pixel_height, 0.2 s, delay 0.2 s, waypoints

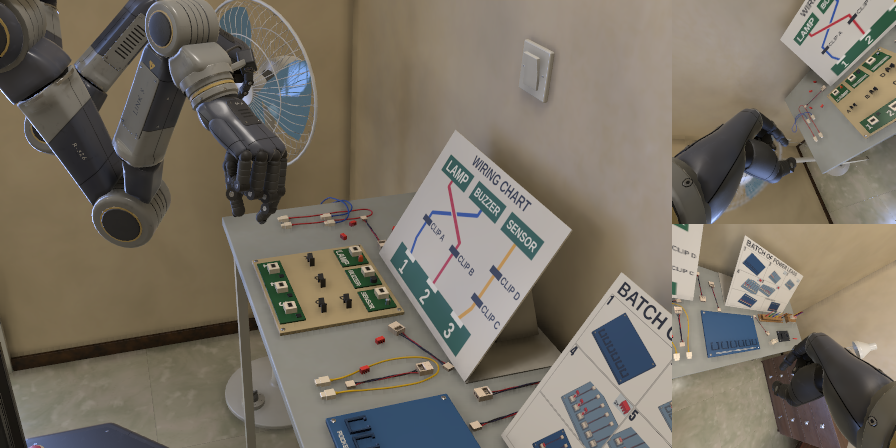R -103 436 828, -11 97 -20, 86 0 -51, 9, tips 15 30 124, 16 64 125, 6 44 75, -10 40 66, -22 39 59. L -197 473 1367, -13 96 23, -95 -6 -31, 10, tips 15 -29 124, 15 -65 125, 6 -44 74, -10 -40 66, -21 -39 60. Base. Camera 814, 0 48 88, 100 -1 0

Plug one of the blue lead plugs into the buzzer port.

R259187381493467501499t500500500i500501500m500500500r500500500l501500500 L231087345510527499499t500500500i500500500m500500500r500500499l501500500 B500500500
